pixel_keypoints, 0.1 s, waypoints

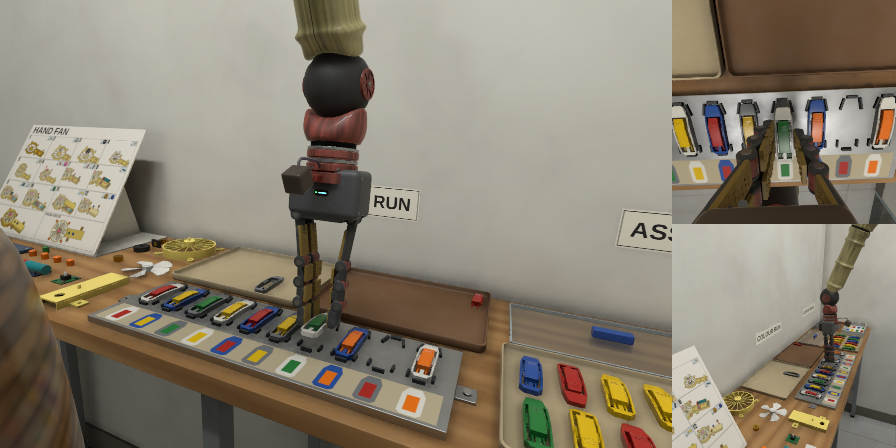R -19 109 491, -8 99 14, 92 12 -38, 22. Base. Camera 267, 4 -97 -22

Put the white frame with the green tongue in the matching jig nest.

R491491505473623502496631510 B500500499
